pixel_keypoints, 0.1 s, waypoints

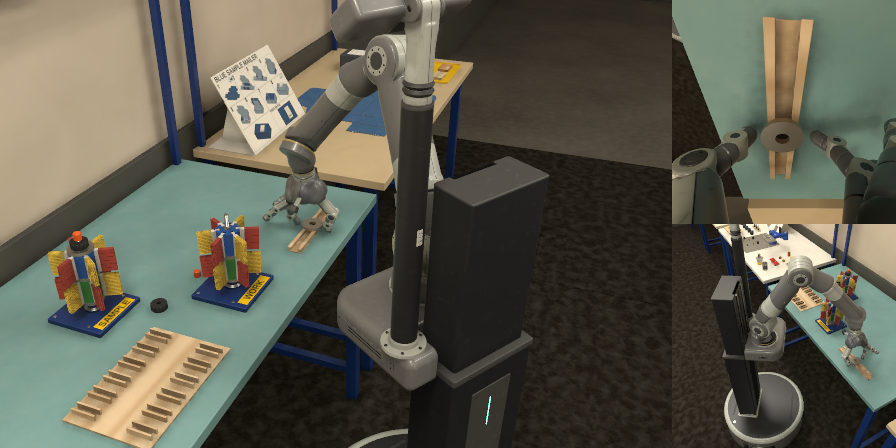R -69 -5 1882, 8 70 71, -93 -21 31, 72, tips 0 -49 176, 30 124 157, 0 46 178, -30 122 159. Base. Camera 986, -1 -86 -51

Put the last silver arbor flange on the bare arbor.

R470449500488500501462492499t500506500i500499501m500493500r500503497 B500500500
